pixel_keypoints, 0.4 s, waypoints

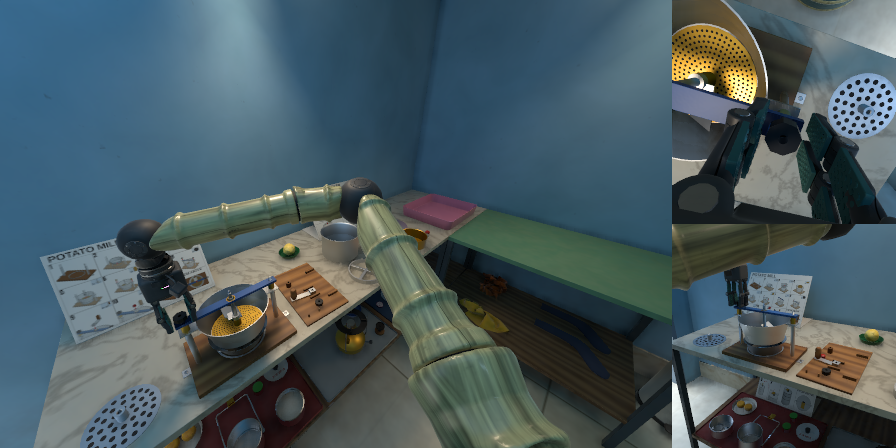R -404 239 578, 1 89 45, -74 31 -60, 40. Camera 674, 0 -90 -45

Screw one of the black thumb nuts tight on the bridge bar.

R327582499356625507331649491
